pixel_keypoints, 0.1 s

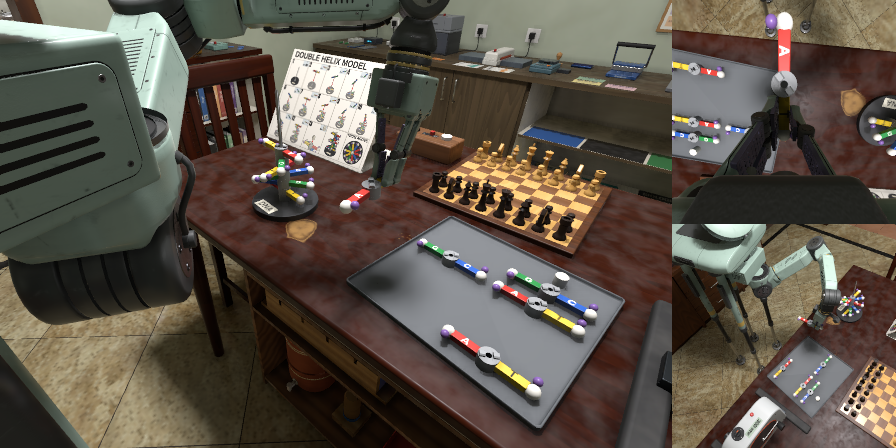R 78 -83 577, -15 91 38, -79 -35 51, 13. Base. Camera 461, 1 -83 -56

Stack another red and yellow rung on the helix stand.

R529261546527380545515379524 B500500500
